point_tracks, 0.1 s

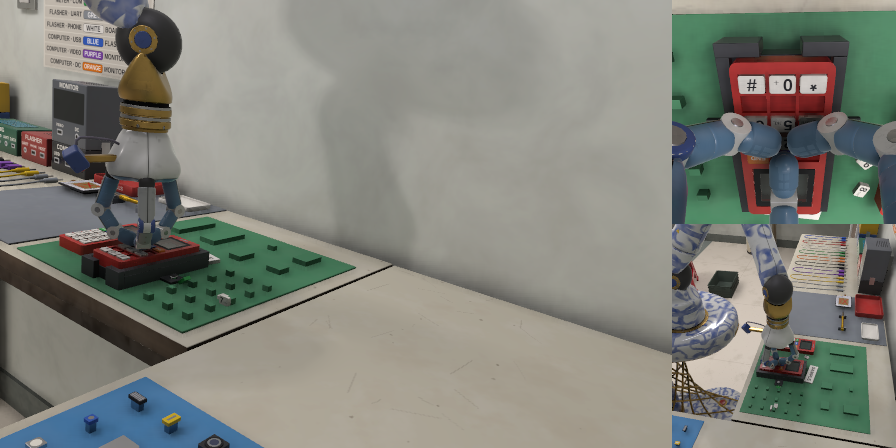R -252 28 709, -13 96 23, -42 -27 87, 7, tips 0 -11 133, 10 6 133, -11 6 133. Base. Camera 1122, 13 -96 -24
0: (143.2, 151.6, 0.681)
1: (140.1, 247.7, 0.697)
2: (137.7, 241.4, 0.721)
3: (0.000, -0.011, 0.133)
4: (0.010, 0.006, 0.133)
5: (-0.011, 0.006, 0.133)
base: (0.000, 0.000, 0.000)

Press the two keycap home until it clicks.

0: (143.8, 151.0, 0.681)
1: (140.3, 246.3, 0.700)
2: (138.6, 241.7, 0.718)
3: (0.000, -0.006, 0.133)
4: (0.006, 0.004, 0.133)
5: (-0.007, 0.004, 0.133)
